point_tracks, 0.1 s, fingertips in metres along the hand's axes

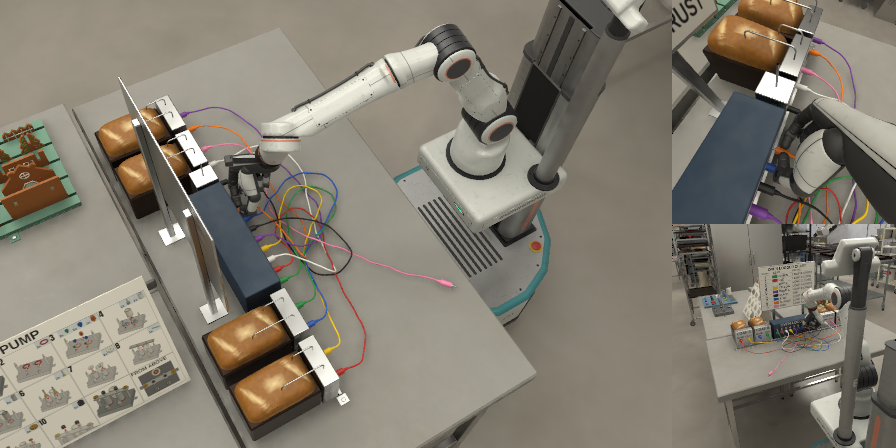R -234 -33 1792, -13 86 49, -45 -49 74, 0, tips 23 51 155, 27 79 157, 9 65 89, -14 61 79, -31 60 72. Base. Camera 1583, 4 -51 -86
0: (244.6, 166.6, 1.733)
1: (242.6, 211.7, 1.784)
2: (239.8, 207.9, 1.799)
3 thumb: (0.023, 0.051, 0.155)
4 index: (0.027, 0.079, 0.157)
5 middle: (0.009, 0.065, 0.089)
6 ring: (-0.014, 0.061, 0.079)
7 little: (-0.031, 0.060, 0.072)
base: (0.000, 0.000, 0.000)

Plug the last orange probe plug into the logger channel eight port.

0: (250.9, 165.9, 1.740)
1: (246.1, 211.2, 1.788)
2: (243.1, 207.1, 1.804)
3 thumb: (0.023, 0.050, 0.155)
4 index: (0.027, 0.081, 0.157)
7 little: (-0.030, 0.060, 0.072)
